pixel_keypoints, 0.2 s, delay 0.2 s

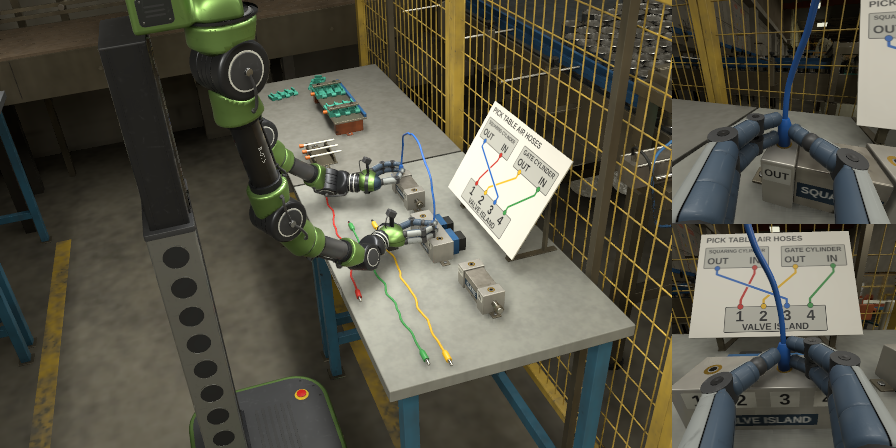R 266 4 1913, 96 -23 16, 25 45 -86, 6, tips 0 -12 143, 12 11 146, -12 12 147. L 204 -176 2203, 87 -35 34, 48 49 -72, 7, tips 0 13 143, 12 -11 146, -12 -11 146. Base. Camera 2003, -9 -84 -54

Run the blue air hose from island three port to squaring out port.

R553515499592498498595502501t500529483i500475487m500474486 L530433500563418502560414498t500471483i500524486m500525486 B500500500
